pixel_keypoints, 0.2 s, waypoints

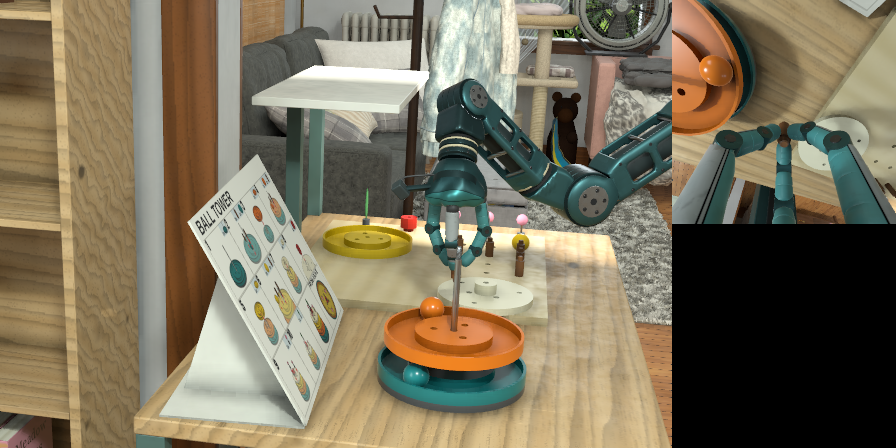R 187 54 1521, 3 96 29, 25 -29 92, 11, tips 0 -13 152, 12 7 152, -13 7 152. Base. Camera 585, 3 -96 -27

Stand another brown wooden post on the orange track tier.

R623446464621564467621557461t500506497i494496497m507496496 B500500500
